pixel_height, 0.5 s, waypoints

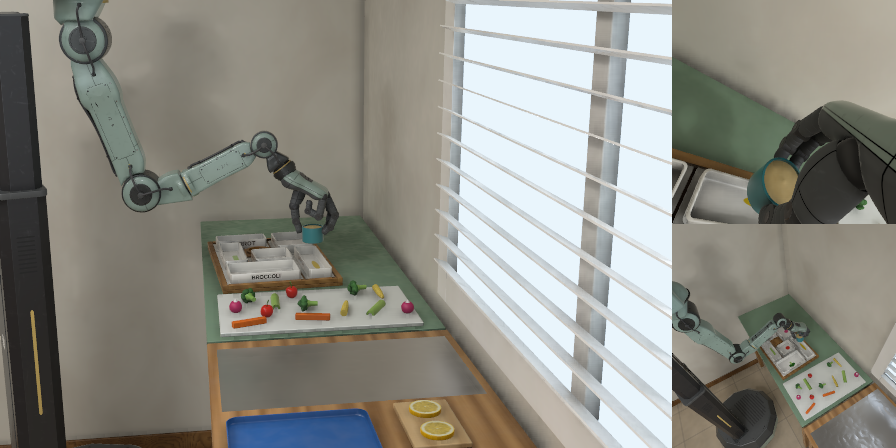R -63 624 2398, 1 100 0, 100 -1 -7, 51, tips 20 20 149, 31 89 150, 9 90 150, -14 52 68. Base. Camera 743, 0 25 97, 100 0 0

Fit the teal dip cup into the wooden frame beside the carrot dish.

R264223106500500502486t501513498i500493499m500493498r500500500 B500500500
